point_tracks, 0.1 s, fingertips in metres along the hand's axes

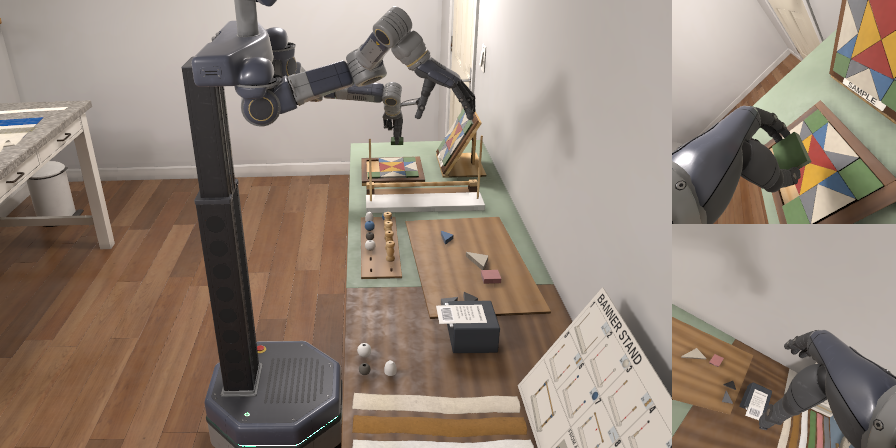R 255 -262 1520, 7 89 45, 99 -1 -13, 96, tips 15 -12 123, 21 106 124, 4 106 125, -13 107 122, -28 104 102. L 238 -334 2506, 4 89 46, -11 46 -88, 45, tips 15 -16 124, 24 -76 125, 6 -76 126, -10 -42 56, -22 -42 51. Base. Camera 1009, -4 -89 -46
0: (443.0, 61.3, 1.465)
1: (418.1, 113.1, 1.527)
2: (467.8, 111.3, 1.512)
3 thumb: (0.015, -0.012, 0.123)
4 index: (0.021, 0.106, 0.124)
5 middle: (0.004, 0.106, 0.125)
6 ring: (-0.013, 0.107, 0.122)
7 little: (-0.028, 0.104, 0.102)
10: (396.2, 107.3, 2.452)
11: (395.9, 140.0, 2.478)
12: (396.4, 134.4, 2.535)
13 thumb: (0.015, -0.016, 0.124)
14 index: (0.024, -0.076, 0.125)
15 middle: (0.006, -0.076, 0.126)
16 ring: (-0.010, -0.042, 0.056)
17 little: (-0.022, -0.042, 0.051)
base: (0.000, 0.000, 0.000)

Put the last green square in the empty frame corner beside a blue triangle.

0: (443.0, 61.5, 1.464)
1: (418.1, 113.3, 1.527)
2: (467.8, 111.5, 1.511)
10: (393.4, 108.2, 2.463)
11: (393.2, 140.1, 2.496)
12: (393.5, 135.8, 2.540)
13 thumb: (0.015, -0.028, 0.123)
14 index: (0.023, -0.070, 0.125)
15 middle: (0.006, -0.070, 0.124)
16 ring: (-0.010, -0.041, 0.057)
base: (0.000, 0.000, 0.001)
